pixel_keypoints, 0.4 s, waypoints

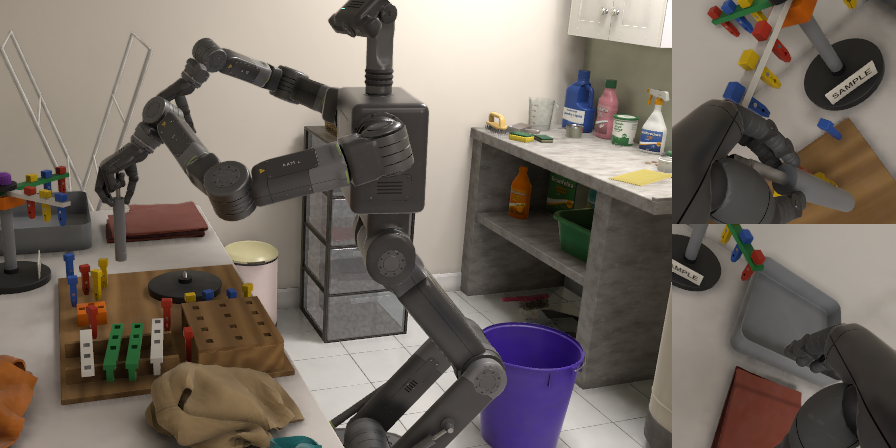R -438 -249 2090, -4 95 30, -99 0 -12, 96, tips 15 -12 123, 21 106 124, 4 106 125, -13 107 122, -28 104 102. L -502 -57 1827, -4 95 30, 95 -5 30, 18, tips 15 -30 124, 24 -63 125, 6 -64 125, -10 -40 58, -21 -40 53. Base. Camera 1542, 4 -95 -30

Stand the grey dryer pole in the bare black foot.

R333290500357359500312358500t500500500 L314382492321457494312460491t502479493i498511496m500509496r499499499l500499498 B500501500
